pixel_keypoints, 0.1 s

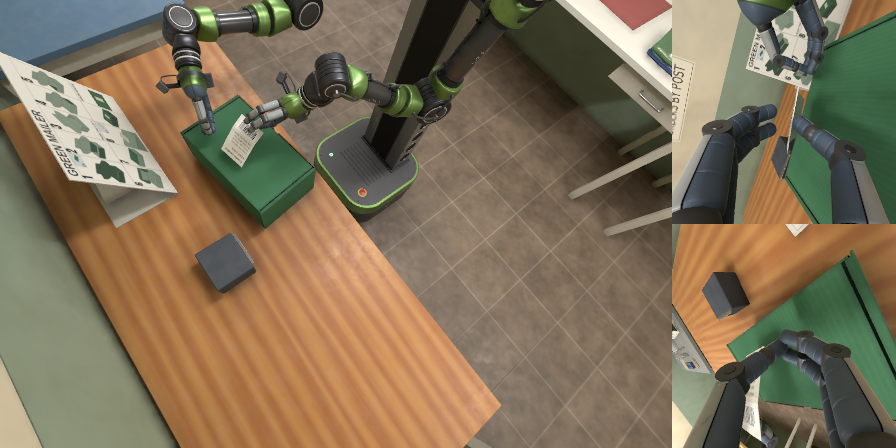R -342 -255 836, 5 77 64, -29 -60 75, 0, tips 0 -5 145, 12 4 146, -12 4 146. L -208 -251 795, -91 40 8, 5 -10 99, 16, tips 0 17 146, 12 -16 147, -12 -15 147. Base. Camera 934, 12 -32 -94

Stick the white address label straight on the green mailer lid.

Rt500501500i500499500m500499500 L460322501420355501415350502t500500499i500500500m500500500 B500500500
